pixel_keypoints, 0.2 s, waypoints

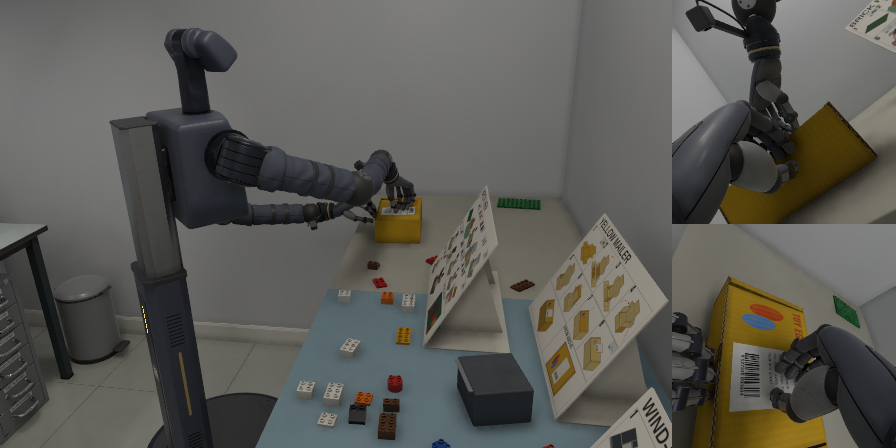R 212 -55 1887, 11 93 35, 59 -34 73, 19, tips 14 31 123, 21 65 125, 4 65 125, -12 66 122, -28 67 109. L 124 -24 1911, 89 45 6, -42 77 48, 8, tips 15 -35 124, 21 -58 125, 4 -58 125, -12 -59 122, -27 -60 109. Base. Camera 726, -5 -93 -36

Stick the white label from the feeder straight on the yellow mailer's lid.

R552428503550481501558475505t504495502i500500500m500500499l500501500 L504465500534491499536486502t500501500i500500500m500500500r500500500l499500500 B500500500
